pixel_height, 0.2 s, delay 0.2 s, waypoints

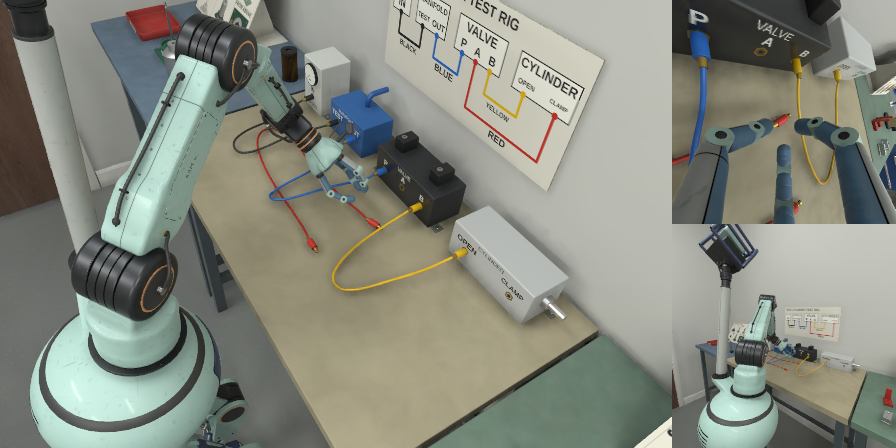R 69 842 903, 70 65 -31, -13 -30 -94, 29, tips 0 -23 147, 19 11 147, -20 11 147. Base. Camera 924, 2 73 68, 100 -2 0

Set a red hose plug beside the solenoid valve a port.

R352197058494518505499i500500500m500500500 B500500500
